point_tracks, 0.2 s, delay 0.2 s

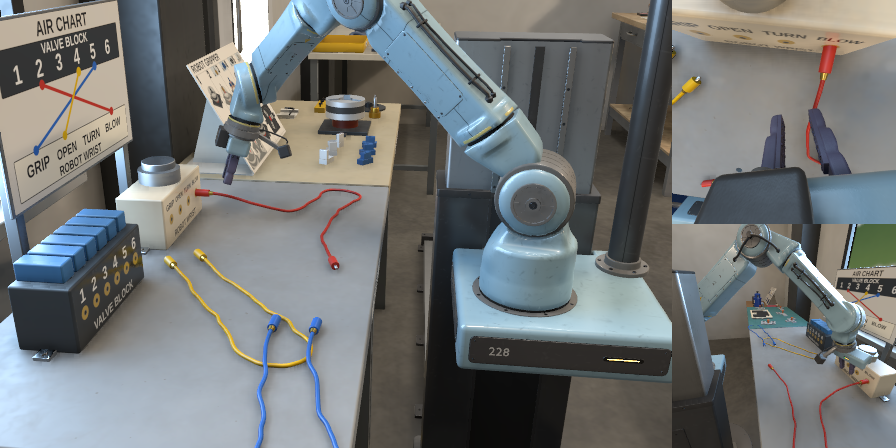R -212 -92 1354, -31 90 30, -19 -37 91, 25. Camera 524, 0 -93 -38
0: (243.9, 118.8, 1.317)
1: (228.1, 179.9, 1.333)
2: (226.9, 172.8, 1.374)

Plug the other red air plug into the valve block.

0: (263.1, 124.1, 1.297)
1: (251.8, 187.6, 1.304)
2: (242.8, 180.9, 1.341)
